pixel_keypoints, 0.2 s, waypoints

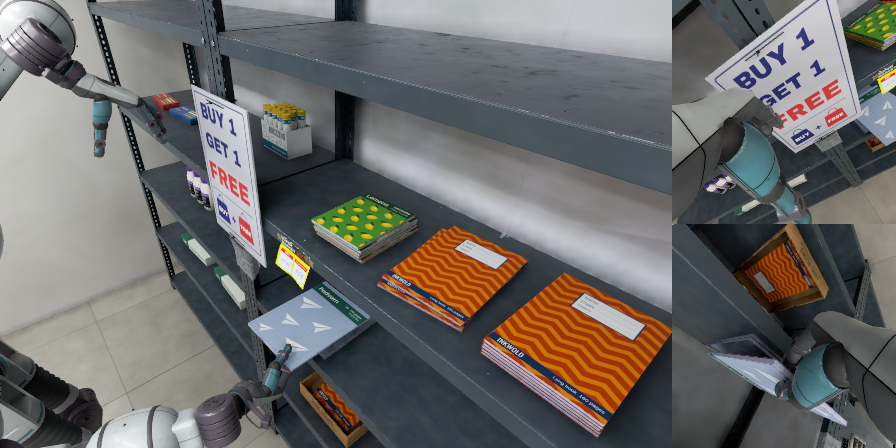R -129 342 1049, 40 -73 55, 13 64 75, 5, tips 21 51 152, 28 76 154, 6 76 154. L -496 -196 950, 0 84 54, -77 35 -54, 119, tips 21 14 152, 30 -130 154, 6 -130 154. Camera 1745, 0 -84 -54

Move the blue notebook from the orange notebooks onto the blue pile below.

R434753534454688533456692527t503530486i501475490m501487494 L281303500
